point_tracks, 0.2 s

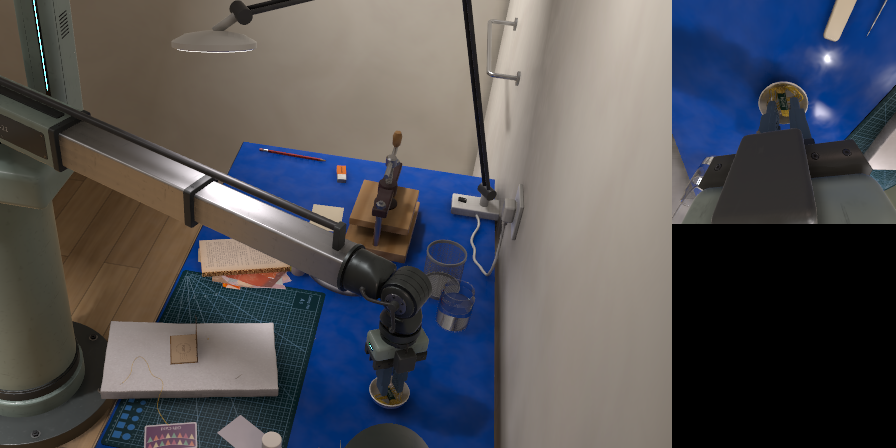R 95 282 1430, -8 79 61, -94 14 -30, 18. Camera 1119, 8 -79 -60
0: (397.4, 334.8, 1.357)
1: (399.1, 380.9, 1.436)
2: (378.9, 385.3, 1.424)

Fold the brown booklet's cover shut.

0: (394.0, 318.0, 1.338)
1: (397.5, 365.5, 1.417)
2: (373.7, 370.2, 1.404)
